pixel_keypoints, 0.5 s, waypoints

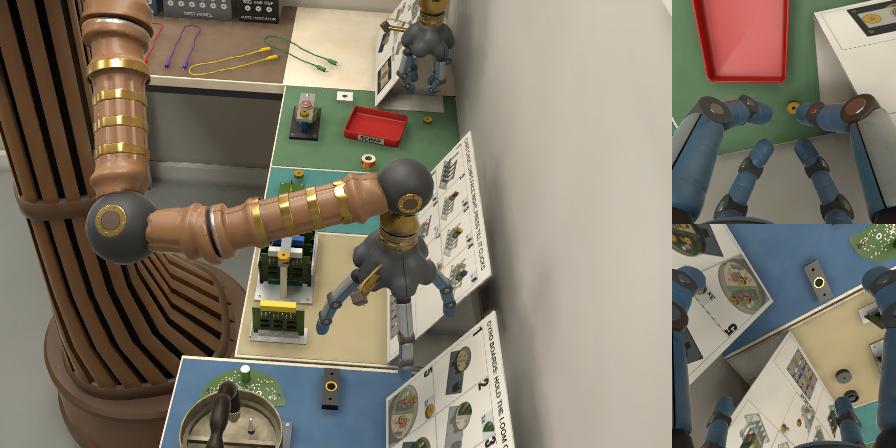R 85 156 1264, -5 74 67, -21 -66 72, 195, tips 0 -110 179, 109 0 179, 0 109 179, -109 0 179. L 222 -366 1955, -4 69 72, -52 -63 57, 42, tips 0 31 179, 30 0 179, 0 -31 179, -30 0 179. Base. Camera 1973, 5 -74 -67

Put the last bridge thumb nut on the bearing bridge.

R557562500567714500534569500 L600266528583313527603331529t500500500i500500500m500500500r500500500
